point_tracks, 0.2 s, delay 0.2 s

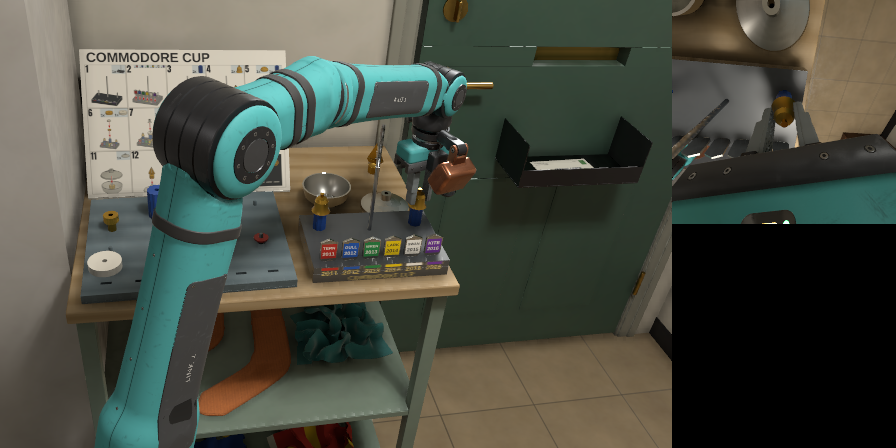R 162 -56 1358, -8 82 57, 87 -22 44, 26. Camera 1590, 8 -82 -57
0: (427.5, 140.3, 1.290)
1: (408.0, 196.9, 1.348)
2: (427.2, 192.1, 1.369)

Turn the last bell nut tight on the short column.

0: (427.8, 140.2, 1.289)
1: (407.6, 192.7, 1.360)
2: (427.9, 196.5, 1.355)
